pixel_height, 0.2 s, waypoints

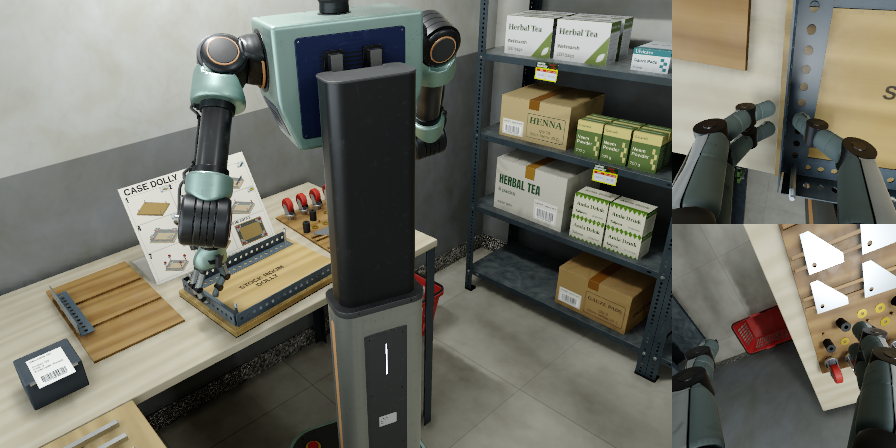R 110 674 1760, 0 100 0, -94 0 -35, 126, tips 0 -75 146, 12 74 147, -12 74 147. L -377 821 1230, -17 99 -1, 69 12 71, 16, tips 0 17 145, 12 -16 147, -12 -16 147. Base. Camera 895, -3 46 89, 100 6 0

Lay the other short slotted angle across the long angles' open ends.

R380157221500500500500i500500500m500500500 L198285099500500498499t500500500i500500500m500500500 B500500500
